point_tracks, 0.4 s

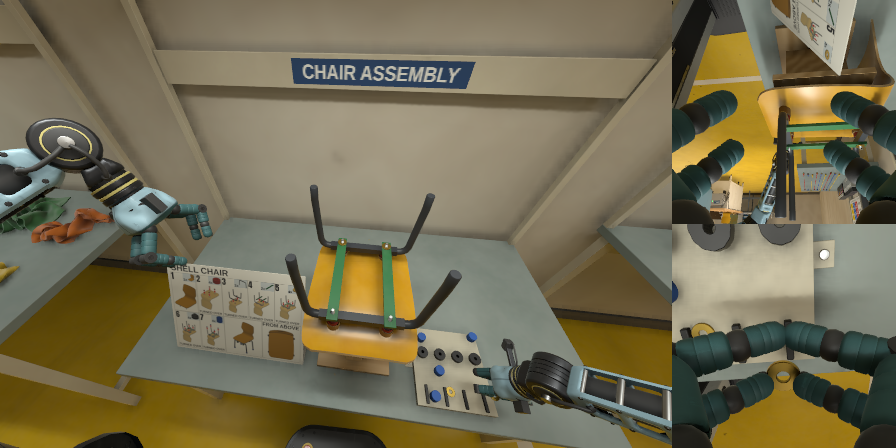R 411 430 592, 3 63 78, 98 14 -14, 0, tips 19 -6 109, 19 7 109, -19 13 108, -19 -14 109. L -276 51 433, 44 72 54, 24 -67 70, 54, tips 19 35 117, 19 -35 118, -19 -35 118, -19 35 118. Base. Camera 1505, 0 -72 -70
0: (518.0, 381.9, 0.499)
1: (486.3, 384.6, 0.593)
2: (494.5, 386.5, 0.591)
3: (0.019, -0.006, 0.109)
4: (0.019, 0.007, 0.109)
5: (-0.019, 0.013, 0.108)
6: (-0.019, -0.014, 0.109)
10: (134.8, 202.0, 0.368)
11: (204.5, 236.0, 0.459)
12: (178.3, 264.9, 0.407)
13: (0.019, 0.035, 0.117)
14: (0.019, -0.035, 0.118)
15: (-0.019, -0.035, 0.118)
16: (-0.019, 0.035, 0.118)
base: (0.000, 0.000, 0.000)

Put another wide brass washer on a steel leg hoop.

0: (517.5, 361.8, 0.484)
1: (485.5, 367.7, 0.579)
2: (494.0, 370.0, 0.575)
3: (0.019, -0.004, 0.108)
4: (0.019, 0.005, 0.107)
5: (-0.019, 0.011, 0.107)
6: (-0.019, -0.012, 0.107)
10: (134.6, 202.1, 0.368)
11: (204.4, 236.0, 0.459)
12: (178.1, 265.0, 0.407)
13: (0.019, 0.034, 0.117)
16: (-0.019, 0.036, 0.117)
